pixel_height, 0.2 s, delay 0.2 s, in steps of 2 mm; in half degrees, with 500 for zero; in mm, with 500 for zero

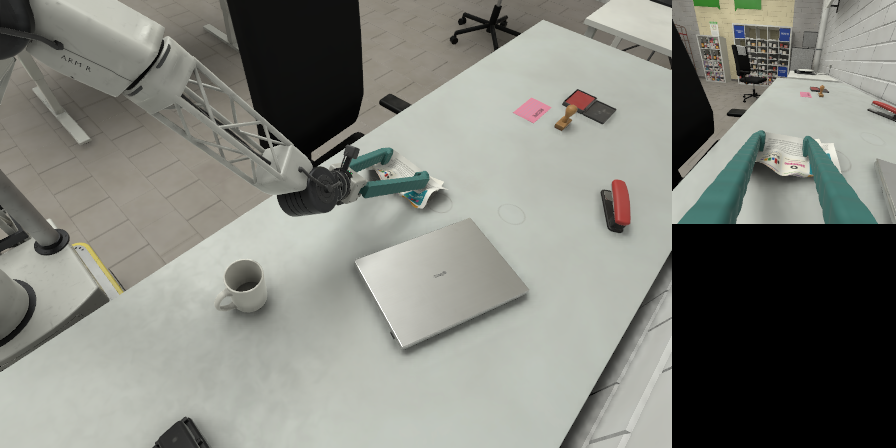R 211 753 777, 60 46 66, 72 4 -69, 98. Camera 1535, 3 79 61, 100 -4 0

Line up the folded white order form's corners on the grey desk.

R398168390499521501501
